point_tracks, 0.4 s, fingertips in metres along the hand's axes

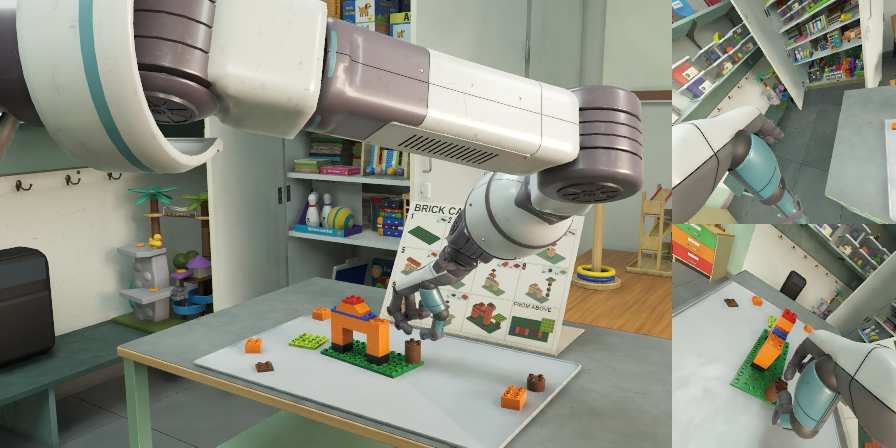R 157 219 1346, 0 97 22, -67 -16 72, 10, tips 24 36 132, 27 77 134, 9 55 80. L -435 -189 1372, 1 98 18, 14 18 -97, 119, tips 22 14 152, 30 -130 154, 6 -130 154. Camera 522, -1 -98 -18
0: (417.3, 276.6, 1.320)
1: (421.7, 337.9, 1.336)
2: (410.1, 333.7, 1.357)
3 thumb: (0.024, 0.036, 0.132)
4 index: (0.027, 0.077, 0.134)
5 middle: (0.009, 0.055, 0.080)
10: (110.4, 65.0, 1.350)
11: (108.7, 128.9, 1.304)
12: (120.4, 125.7, 1.440)
13 thumb: (0.022, 0.014, 0.152)
14 index: (0.030, -0.130, 0.154)
15 middle: (0.006, -0.130, 0.154)

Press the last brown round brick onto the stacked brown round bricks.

0: (446.8, 282.6, 1.290)
1: (450.0, 346.0, 1.303)
2: (440.1, 340.3, 1.330)
3 thumb: (0.024, 0.035, 0.133)
4 index: (0.026, 0.080, 0.135)
5 middle: (0.009, 0.054, 0.092)
10: (111.0, 65.8, 1.351)
11: (109.1, 129.7, 1.305)
12: (120.8, 126.4, 1.441)
